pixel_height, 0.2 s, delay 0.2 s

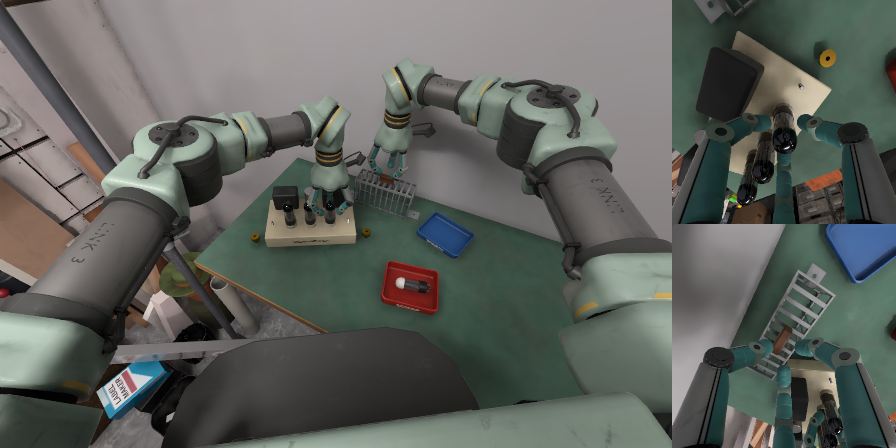R 148 460 587, 4 100 9, -43 10 -90, 30, tips 0 -23 147, 20 11 146, -20 11 146. L -12 500 479, 1 100 -2, 89 -2 -46, 36, tips 0 26 146, 21 -13 146, -24 -14 146. Base. Head -6 50. Camera 608, 0 77 64, 100 0 0

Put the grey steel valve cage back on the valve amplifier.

R387168146500500500499t500501500i500500500m500500500 L330204114500500500505t500502500i504498500m498499500 B500500500
